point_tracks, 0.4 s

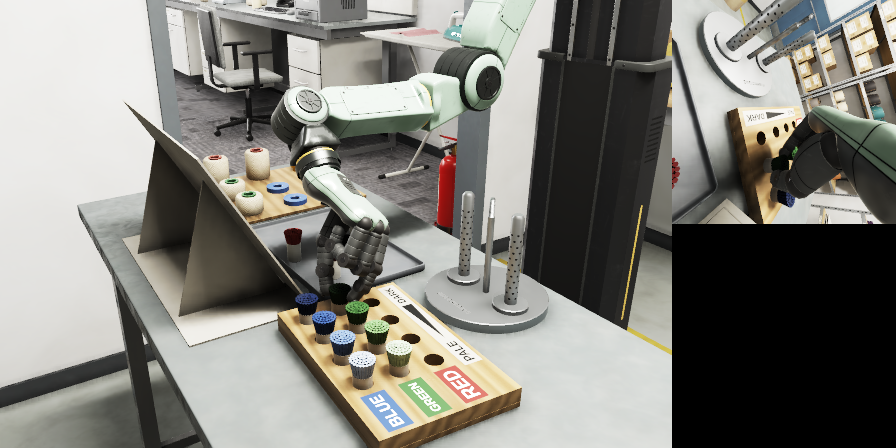R 9 89 901, -22 98 -2, 84 18 -52, 12, tips 19 33 149, 21 76 150, 8 54 76, -13 51 67. Camera 504, -2 -92 -40
0: (359.9, 203.0, 0.903)
1: (331.7, 284.2, 0.910)
2: (351.2, 289.5, 0.893)
3: (0.019, 0.033, 0.149)
4: (0.021, 0.076, 0.150)
5: (0.008, 0.054, 0.076)
6: (-0.013, 0.051, 0.067)

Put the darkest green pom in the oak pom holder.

0: (360.0, 205.2, 0.905)
1: (335.5, 287.2, 0.908)
2: (347.5, 290.5, 0.897)
3: (0.020, 0.040, 0.147)
4: (0.022, 0.069, 0.149)
